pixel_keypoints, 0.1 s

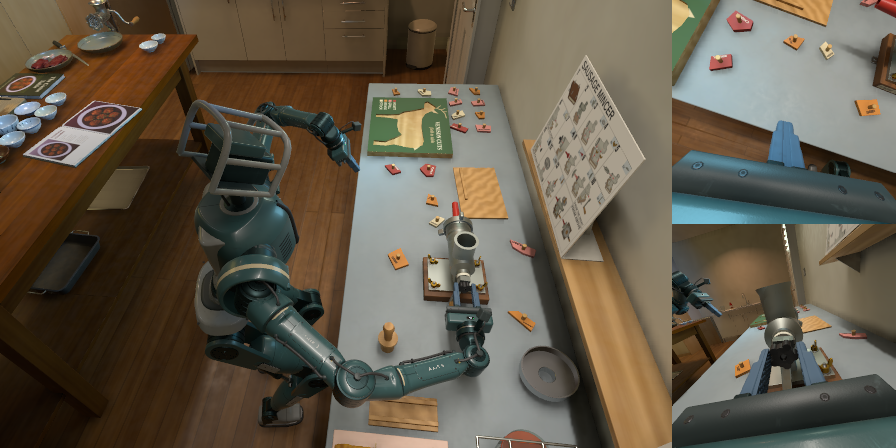R 350 175 1159, 11 -72 68, 99 4 -12, 35. L 69 -193 1468, 54 57 61, 1 73 -69, 0. Base. Camera 1118, -5 -69 -73

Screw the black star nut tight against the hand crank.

R631653500618595501635594499 L500379500519420498519411502 B500500500
